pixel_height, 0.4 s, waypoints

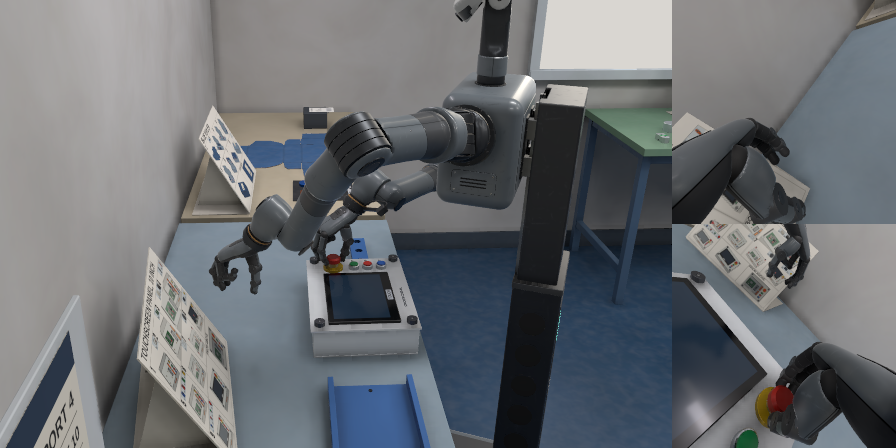R -3 822 1624, -2 100 0, -94 -2 -33, 29, tips 16 22 123, 25 68 125, 6 68 125, -14 43 57. L -216 776 1396, 0 100 -1, 94 -1 -35, 57, tips 16 -10 124, 27 -83 125, 6 -83 125, -13 -40 66. Base. Camera 928, 0 41 91, 100 -1 0

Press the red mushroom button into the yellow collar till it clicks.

R332261094500500499485t503521495i499488497m500490497r500500500 L238284152500500500501t500500500i500499500m500500500r500500500 B500500500
